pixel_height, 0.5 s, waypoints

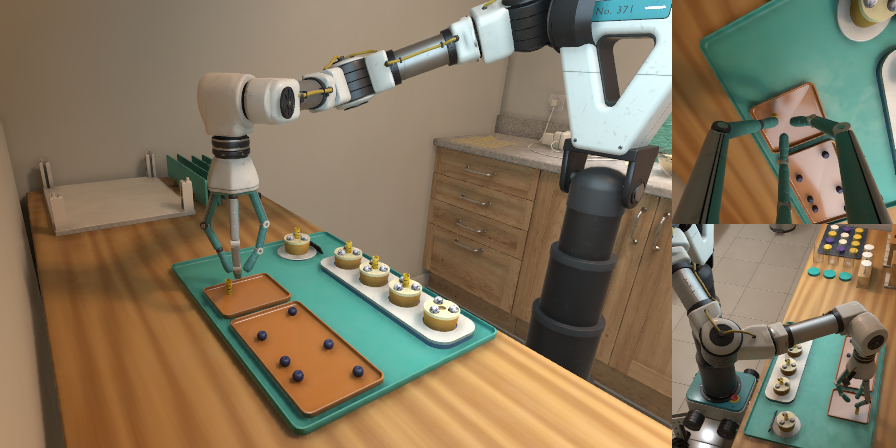R -161 353 704, 1 100 0, 95 -1 -32, 21, tips 0 -17 200, 15 9 200, -15 8 199. Base. Camera 414, 1 35 94, 100 -4 0

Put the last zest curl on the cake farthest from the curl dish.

R228271052500500501501i500500500m500500500 B500500500
